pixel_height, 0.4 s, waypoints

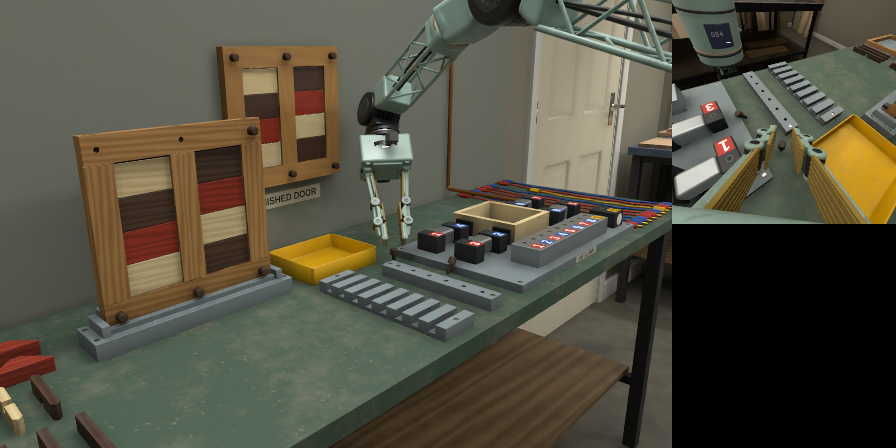R 115 358 1159, 4 70 -71, -100 0 -5, 30. Base. Camera 412, -1 28 96, 100 3 0

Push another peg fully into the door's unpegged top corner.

R392240036500500500500 B500500500
